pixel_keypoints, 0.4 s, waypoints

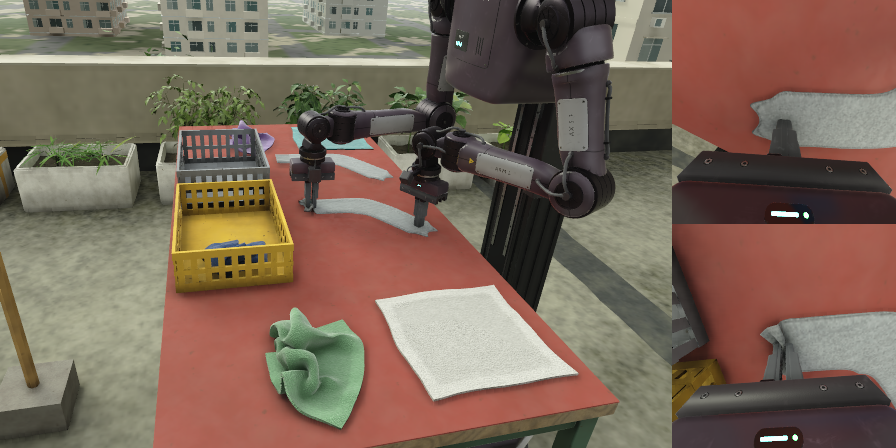R -67 -56 1339, -6 89 46, 97 -5 22, 5. L 210 -6 1273, -5 89 46, -69 -36 62, 0. Base. Camera 1391, 5 -88 -47

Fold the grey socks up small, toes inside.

R478407502470469502482469503 L588430502577493502584497502 B500500500
